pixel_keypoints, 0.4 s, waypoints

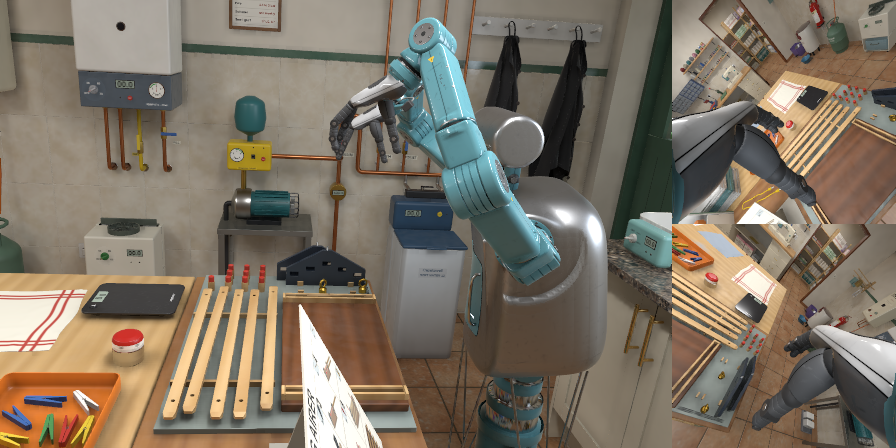R 66 -174 1438, -6 95 31, -99 -9 10, 96, tips 15 -12 123, 21 106 124, 4 106 125. L 59 -153 1078, -6 95 31, 99 10 -9, 96, tips 15 12 123, 21 -106 124, 4 -106 125. Base. Camera 1516, 6 -95 -31

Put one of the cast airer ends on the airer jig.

R528329500547401500502396500 L534286499559385499500377499 B575445589
